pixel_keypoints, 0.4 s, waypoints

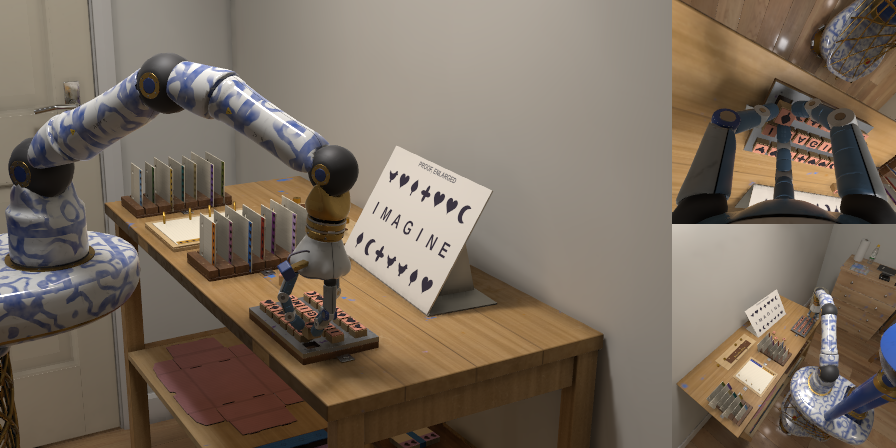R -37 155 1538, -13 93 35, -43 -37 82, 19, tips 0 -16 145, 16 9 145, -16 9 146. Base. Camera 679, 0 -95 -31

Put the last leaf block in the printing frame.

R485551503479661507472650499t500501500i488497495m513498495 B500501500
